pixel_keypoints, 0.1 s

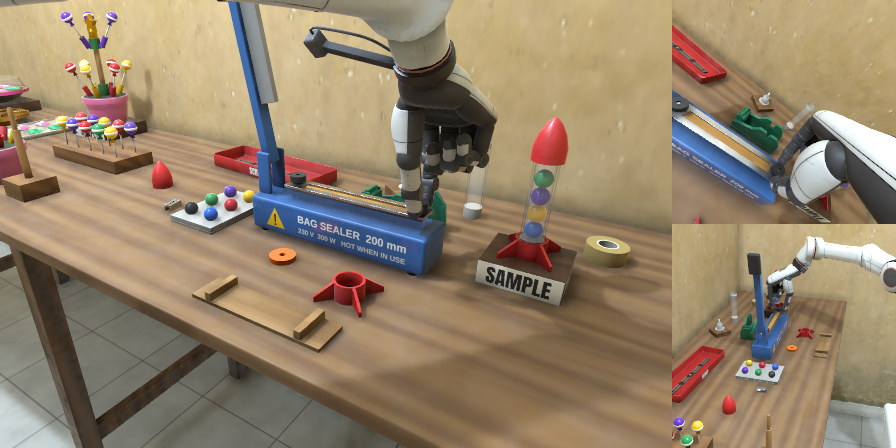R 120 -37 646, 0 91 42, 54 -36 76, 11, tips 21 42 178, 22 86 179, 9 63 99, -14 59 88, -31 58 79. Base. Camera 344, 0 -91 -42

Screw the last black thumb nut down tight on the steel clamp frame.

R591329501578465498589452504t499497499i502504499m500500500r500500500l501500499 B500500500
